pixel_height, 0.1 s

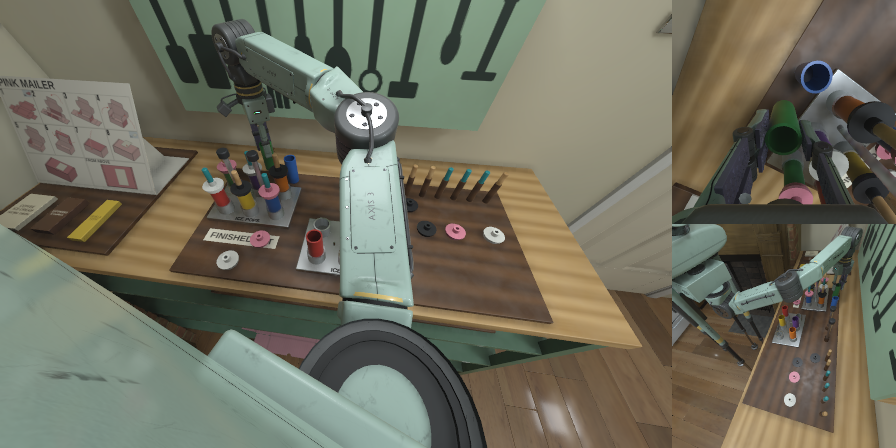R -207 381 583, 0 100 0, 42 0 -91, 34. Base. Head 26 52. Camera 514, 0 79 62, 100 0 0

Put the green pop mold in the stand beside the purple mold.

R265133180500500500495
